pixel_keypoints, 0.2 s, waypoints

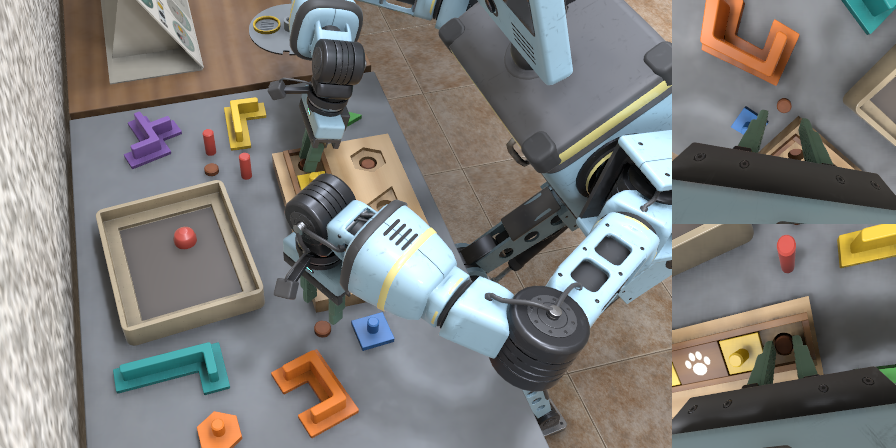R -49 -115 1404, -25 69 68, -24 -73 64, 25. L -20 118 1164, 0 66 75, -70 -54 47, 44. Base. Camera 1022, 0 -66 -75

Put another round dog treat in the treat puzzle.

R488322500474416499469387501 L485548507471605506501643507 B500500500
